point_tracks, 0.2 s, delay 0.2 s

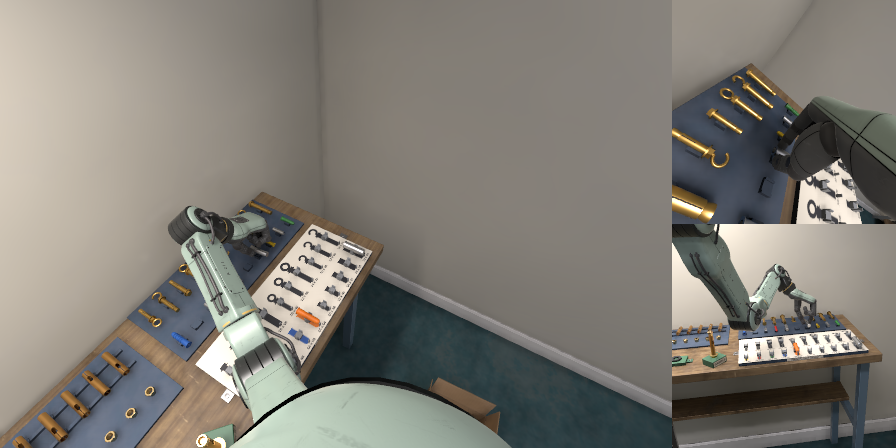R -235 67 923, 11 66 75, 53 -67 52, 2, tips 19 39 148, 22 68 150, 8 52 83, -13 49 74. Base. Camera 790, 0 -65 -76
0: (240.1, 218.5, 0.834)
1: (251.3, 248.9, 0.918)
2: (256.2, 243.6, 0.929)
3: (0.019, 0.039, 0.148)
4: (0.022, 0.068, 0.150)
5: (0.008, 0.052, 0.083)
6: (-0.013, 0.049, 0.074)
base: (0.000, 0.000, 0.000)

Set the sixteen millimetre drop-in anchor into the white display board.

0: (269.8, 209.5, 0.794)
1: (278.8, 241.8, 0.879)
2: (283.3, 236.8, 0.889)
3: (0.021, 0.051, 0.145)
4: (0.024, 0.056, 0.146)
5: (0.008, 0.052, 0.078)
6: (-0.013, 0.050, 0.069)
